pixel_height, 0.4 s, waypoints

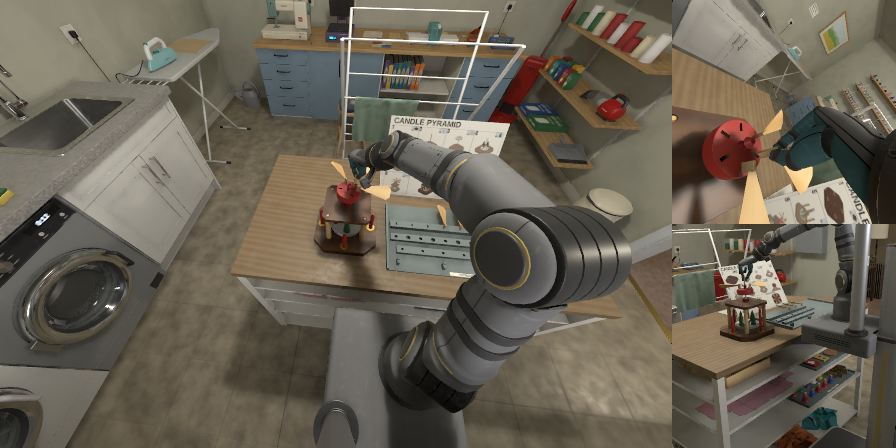R 62 456 505, 2 98 21, -59 -16 79, 0, tips 13 32 104, 15 43 106, 6 38 53. Base. Camera 709, 0 81 58, 100 0 0

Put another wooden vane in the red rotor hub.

R354176243500494495500t502510497i501495498m500500500 B500500500
